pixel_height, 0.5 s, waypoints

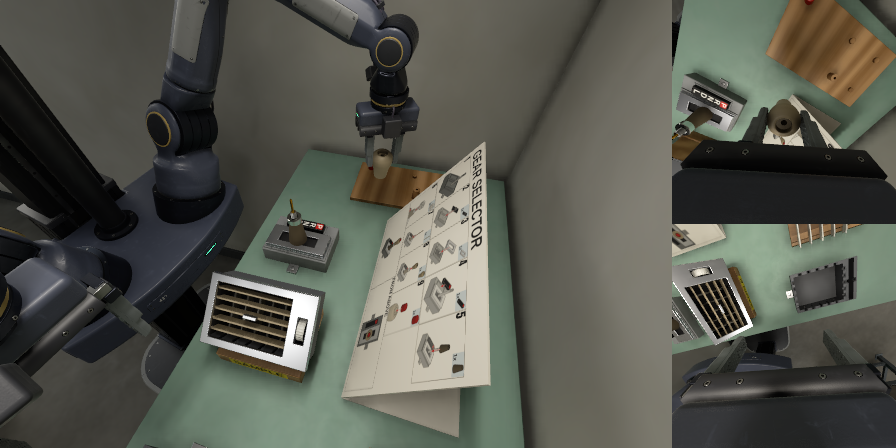R -242 308 79, 0 100 0, -45 0 -89, 110. L 89 404 541, 0 100 0, 99 0 17, 44. Base. Camera 592, -2 75 66, 100 2 0

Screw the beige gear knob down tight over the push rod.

R083380284500500500500 L293174234499494501491 B500500500
